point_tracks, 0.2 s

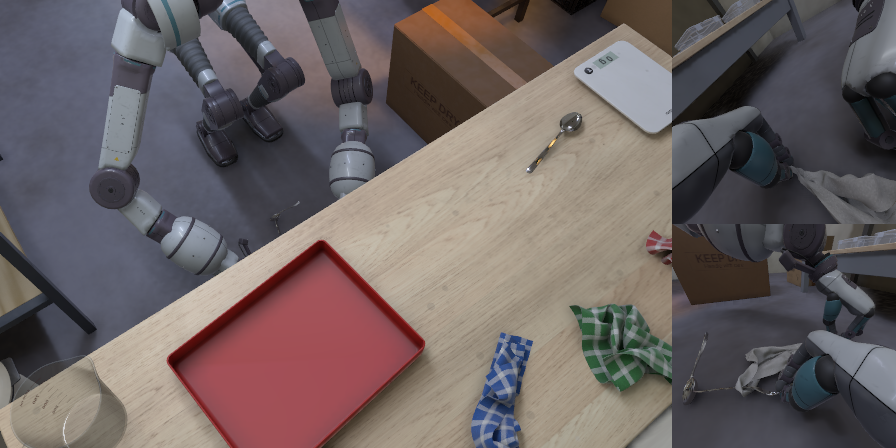R -168 118 1965, -1 -4 100, 100 -4 1, 0, tips 15 53 152, 29 61 152, 5 65 153. L 5 203 1918, 1 50 87, 15 -86 49, 0, tips 20 -47 154, 31 -64 156, 6 -54 151. Base. Camera 1790, 0 -50 -87
0: (282.5, 261.9, 1.845)
1: (282.2, 258.1, 1.965)
2: (288.1, 257.9, 1.965)
3: (0.015, 0.053, 0.152)
4: (0.029, 0.061, 0.152)
5: (0.005, 0.065, 0.153)
10: (336.1, 269.1, 1.814)
11: (336.9, 281.9, 1.923)
12: (336.0, 287.5, 1.913)
13: (0.020, -0.047, 0.154)
14: (0.031, -0.064, 0.156)
15: (0.006, -0.054, 0.151)
base: (0.000, 0.000, 0.000)

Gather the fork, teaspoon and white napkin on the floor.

0: (282.5, 261.8, 1.845)
1: (282.2, 258.2, 1.965)
2: (288.1, 257.9, 1.965)
3: (0.035, 0.082, 0.139)
4: (0.029, 0.044, 0.143)
5: (0.006, 0.058, 0.149)
10: (334.9, 270.1, 1.812)
11: (335.8, 282.9, 1.921)
12: (334.9, 288.4, 1.912)
13: (0.026, -0.082, 0.138)
14: (0.028, -0.039, 0.144)
15: (0.007, -0.050, 0.148)
